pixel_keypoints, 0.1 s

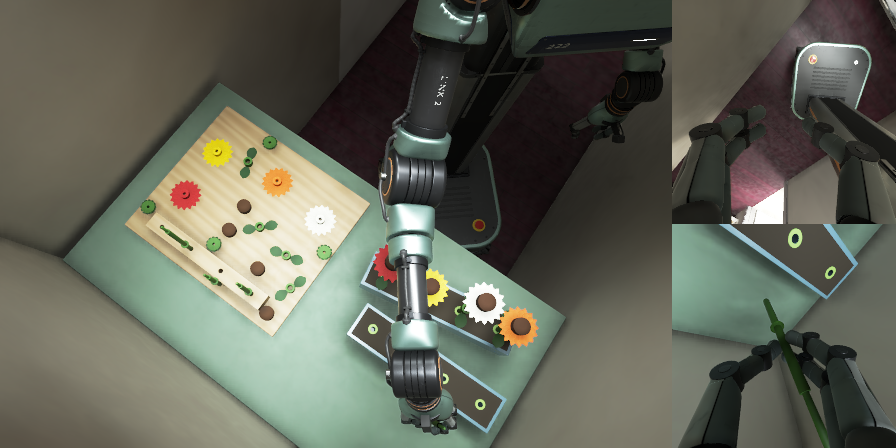R 178 370 904, 24 62 74, 97 -11 -23, 0, tips 0 -10 145, 12 10 147, -12 4 145. L 664 -240 1288, 2 26 97, -99 10 0, 39, tips 0 29 145, 12 -28 147, -12 -28 147. Base. Camera 1168, 1 -25 -97

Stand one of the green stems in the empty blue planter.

R609758514613787515623784516t500503499i500493497m500500500 L771331500736365500760362500t500501501i500500500m500500500 B500500500
